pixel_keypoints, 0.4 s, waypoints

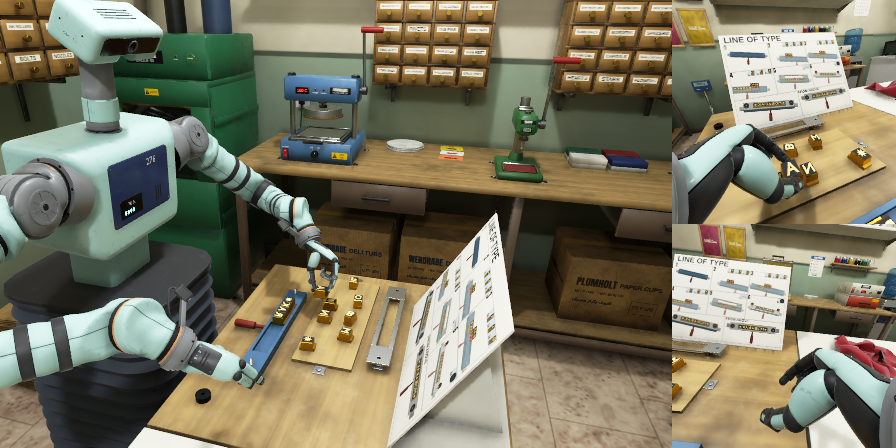R -145 246 755, 33 52 79, 84 22 -49, 22, tips 13 15 105, 13 64 105, 5 37 62. L -34 147 1062, -14 95 -27, -98 -9 20, 9, tips 13 -24 104, 13 -55 105, 6 -37 54. Base. Camera 631, 1 -92 -40

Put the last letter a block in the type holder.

R371691500400715502422732499t500500500i500500500m500500499 L460536448445614446454616447t501485496i502516495m500500500 B501500500
